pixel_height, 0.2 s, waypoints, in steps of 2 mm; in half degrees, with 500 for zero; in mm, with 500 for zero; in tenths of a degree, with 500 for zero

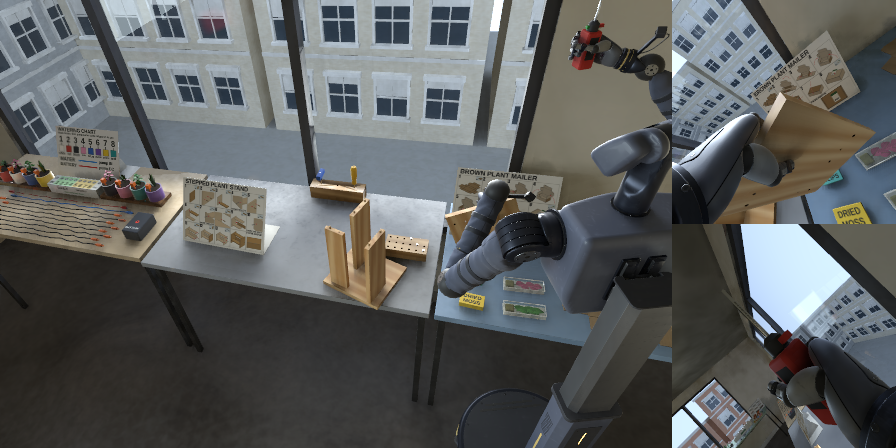R 636 533 1283, -97 -8 -22, -19 -28 94, 0, tips 24 33 125, 21 47 113, 6 33 95, -8 32 95, -26 44 104. L 465 1076 1172, 0 100 0, -23 0 -97, 12, tips 14 -34 124, 18 -61 125, 4 -60 125, -13 -58 121, -27 -58 108. Base. Camera 2225, -5 67 74, 100 8 0

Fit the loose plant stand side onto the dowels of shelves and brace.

R572044847500500499500t496520495i499486492m501493483r502493490l509492494 L491215576500500500488t503465482i502525489m500506497r500504499l500500500 B500500501
